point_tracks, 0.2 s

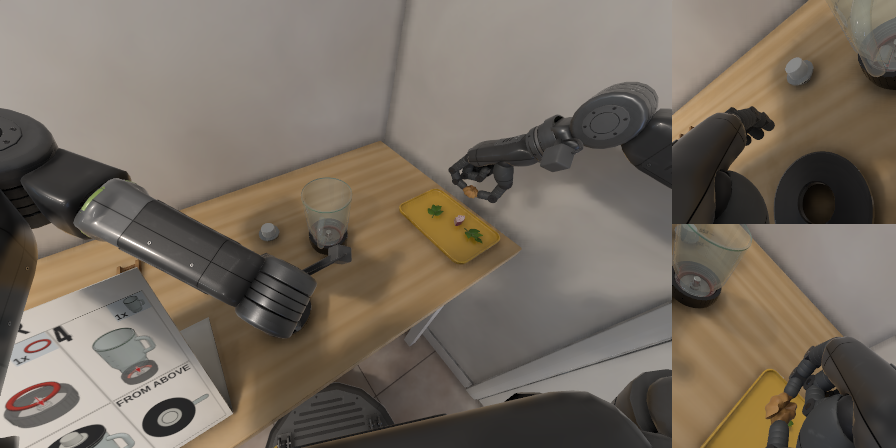R 273 -63 518, 0 65 76, -69 -55 47, 12, tips 18 27 106, 18 65 108, 6 45 64, -10 42 58, -22 41 52. L -113 136 495, 0 65 76, 57 62 -54, 96, tips 15 28 113, 21 -122 114, 4 -122 115, -13 -122 111, -28 -117 92. Base. Head -10 49. Camera 543, 0 -65 -76
0: (497.7, 139.3, 0.427)
1: (476.5, 196.3, 0.510)
2: (461.6, 188.5, 0.525)
3: (0.018, 0.027, 0.106)
4: (0.018, 0.065, 0.108)
5: (0.006, 0.045, 0.064)
6: (-0.010, 0.042, 0.058)
7: (-0.022, 0.041, 0.052)
10: (264.1, 259.2, 0.404)
11: (291.3, 317.1, 0.464)
12: (264.5, 271.1, 0.526)
13: (0.015, 0.028, 0.113)
14: (0.021, -0.122, 0.114)
15: (0.004, -0.122, 0.115)
16: (-0.013, -0.122, 0.111)
17: (-0.028, -0.117, 0.092)
base: (0.000, 0.000, 0.000)
head: (-0.170, 0.850)

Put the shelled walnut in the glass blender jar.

0: (471.3, 119.5, 0.407)
1: (451.1, 181.2, 0.492)
2: (442.4, 176.1, 0.502)
3: (0.017, 0.029, 0.105)
4: (0.019, 0.060, 0.106)
6: (-0.010, 0.041, 0.058)
7: (-0.021, 0.041, 0.053)
10: (264.0, 259.0, 0.404)
11: (291.2, 316.9, 0.464)
12: (264.5, 271.1, 0.525)
13: (0.015, 0.029, 0.113)
16: (-0.012, -0.121, 0.112)
17: (-0.028, -0.118, 0.092)
